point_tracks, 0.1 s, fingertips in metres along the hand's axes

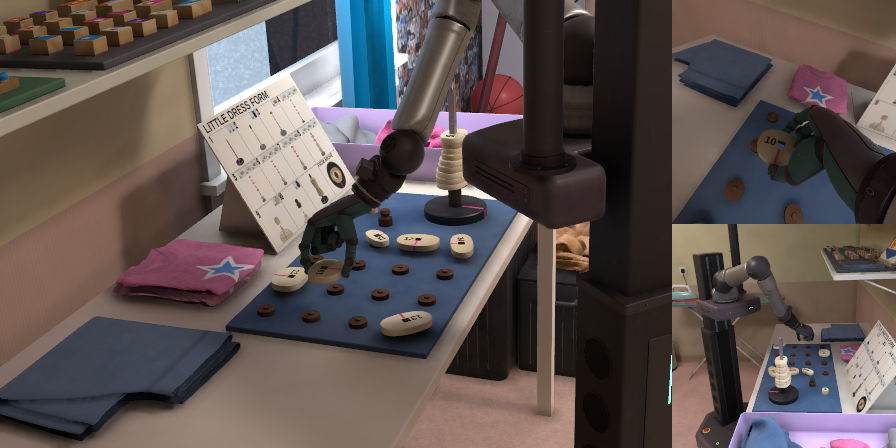R -17 76 1682, -9 100 -1, -93 -8 37, 35, tips 15 11 124, 15 79 125, 6 44 65, -10 41 59, -21 40 53. Base. Camera 783, -7 -93 -37
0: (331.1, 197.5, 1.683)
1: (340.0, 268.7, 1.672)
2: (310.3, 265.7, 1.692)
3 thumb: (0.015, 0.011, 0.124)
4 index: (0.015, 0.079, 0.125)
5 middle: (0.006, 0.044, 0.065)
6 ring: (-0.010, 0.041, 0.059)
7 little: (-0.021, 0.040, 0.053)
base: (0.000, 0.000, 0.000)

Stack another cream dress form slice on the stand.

0: (351.2, 165.8, 1.717)
1: (355.5, 235.0, 1.708)
2: (334.3, 233.0, 1.723)
3 thumb: (0.015, 0.018, 0.124)
4 index: (0.016, 0.072, 0.125)
7 little: (-0.021, 0.041, 0.053)
